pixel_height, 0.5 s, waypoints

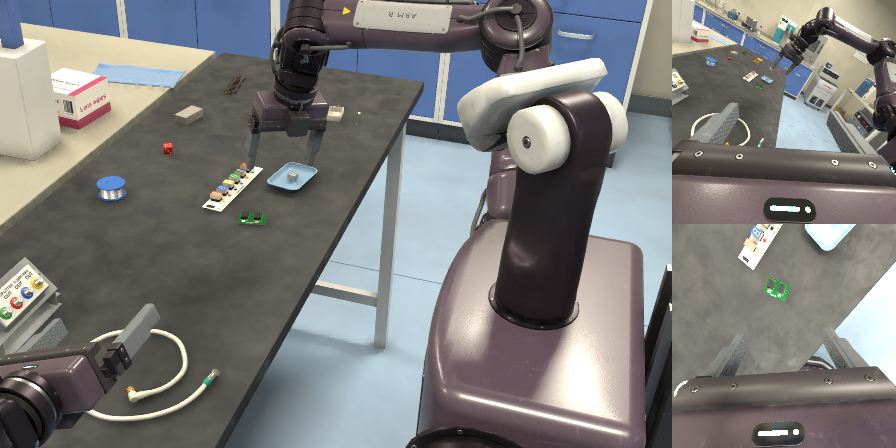R -72 644 1207, -18 97 14, 92 12 38, 94. L -228 557 665, 27 7 96, 90 -37 -22, 110. Camera 801, 2 54 84, 100 -3 0

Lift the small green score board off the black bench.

R250176093500552486500 L099324244500500500500
